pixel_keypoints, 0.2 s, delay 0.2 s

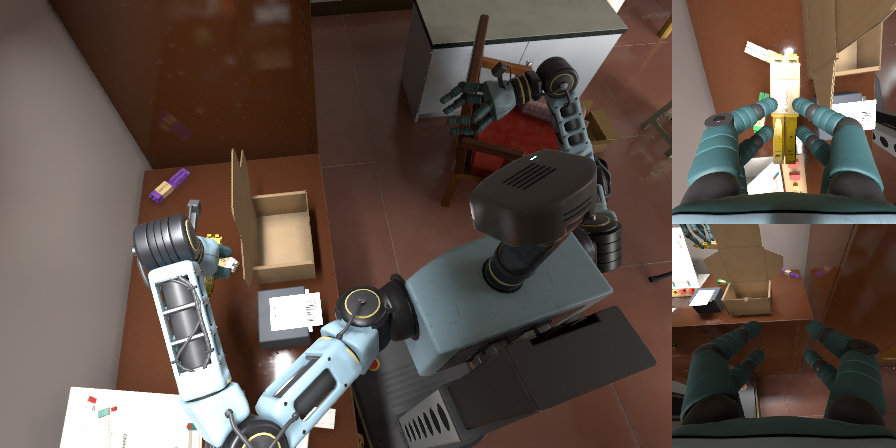R 259 -246 933, -91 27 31, -8 -85 52, 46, tips 19 -31 131, 19 31 131, -19 31 131, -19 -31 131. L -243 76 776, -6 23 97, 100 5 5, 14, tips 19 16 129, 19 -14 129, -19 -20 130, -19 22 131. Base. Camera 944, 0 -50 -86

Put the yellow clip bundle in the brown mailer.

R668307500616354498610319502t500500500i500501500m500501500r500499500 L407532480423560478413559480t500496498i500508497m500514495r500485495 B500500500
